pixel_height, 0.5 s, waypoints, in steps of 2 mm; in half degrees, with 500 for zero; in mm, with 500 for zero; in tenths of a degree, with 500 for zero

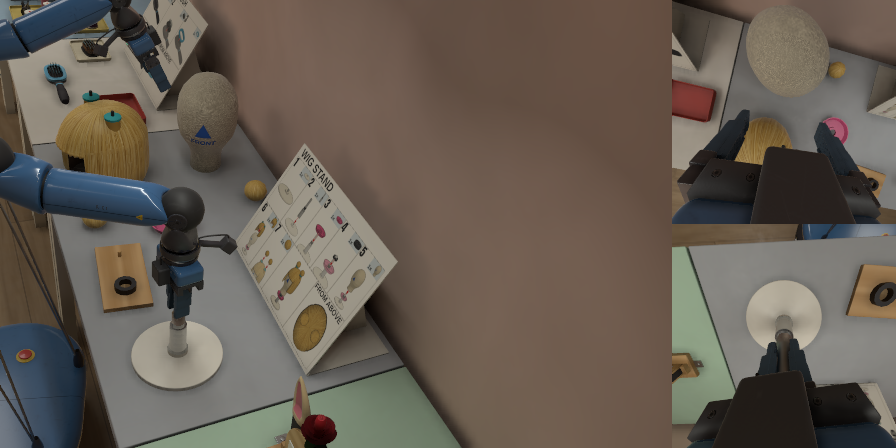R -151 940 935, -1 100 -1, -57 0 82, 18. L -314 794 1550, 36 91 22, 50 0 -86, 94. Base. Camera 1826, 9 60 79, 99 -15 0

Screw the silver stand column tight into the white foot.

R177305443500549499511 L156075516500500500500 B500500500
